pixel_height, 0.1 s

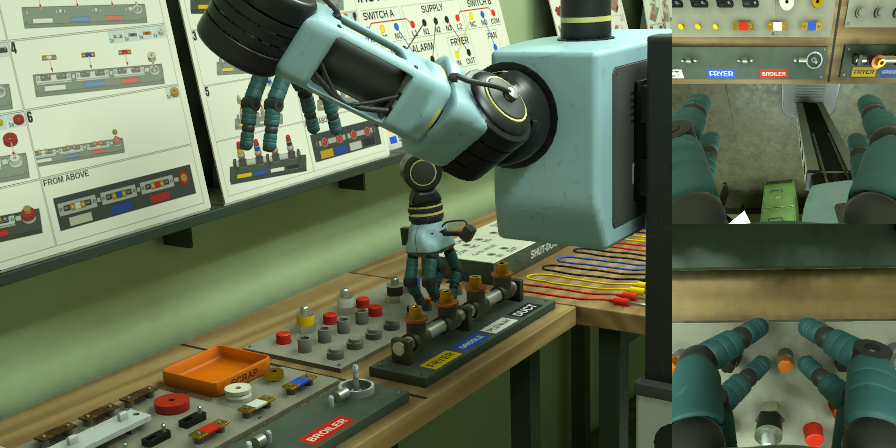R 142 571 1841, 8 99 -6, -60 0 -80, 22, tips 19 -20 131, 19 19 131, -19 20 131, -19 -20 131. L -67 208 1404, 0 100 0, 60 0 80, 112, tips 19 66 131, 19 -66 131, -19 -66 131, -19 66 131. Base. Camera 597, -1 23 97, 100 5 0

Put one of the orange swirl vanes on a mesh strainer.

R435296026500500500498t500502500i500498500m500498500r500503500 L291131388 B500500500
